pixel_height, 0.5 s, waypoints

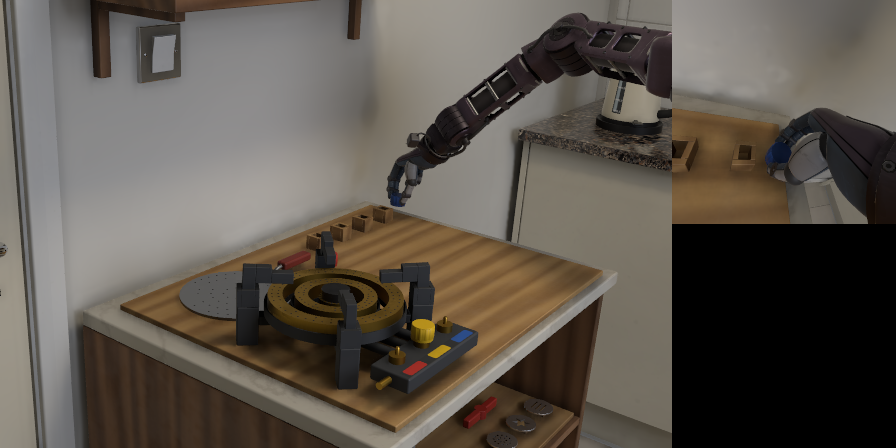R 154 560 1715, -23 97 -10, -41 0 91, 24, tips 13 21 104, 20 57 105, 6 57 106, -8 33 52, -17 34 47. Base. Camera 613, 2 34 94, 100 -5 0

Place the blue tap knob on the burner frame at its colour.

R407159154500461501484t501521494i499492498m499489496r499501496l500500497 B500500500
